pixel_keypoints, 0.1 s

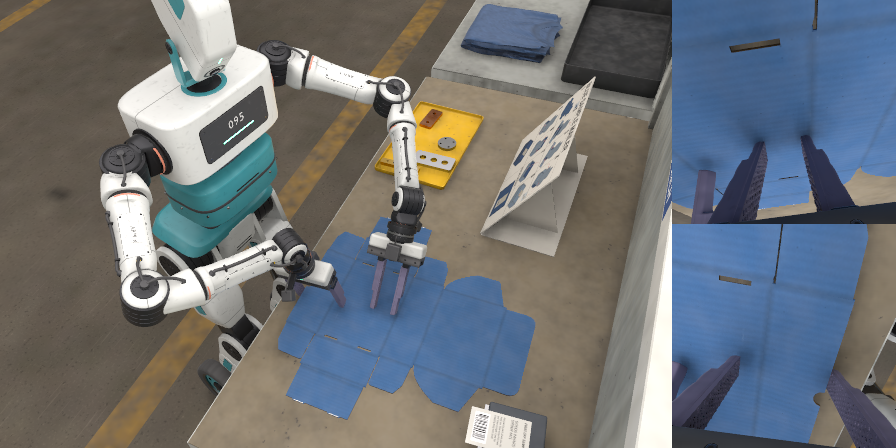R -37 174 1437, 24 49 84, -91 -20 37, 101. L 115 195 1407, -20 96 19, 91 25 -33, 40. Base. Camera 1187, -7 -68 -73

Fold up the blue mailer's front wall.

R472575499507614499465598498 L557555508559632509532619511 B500500500
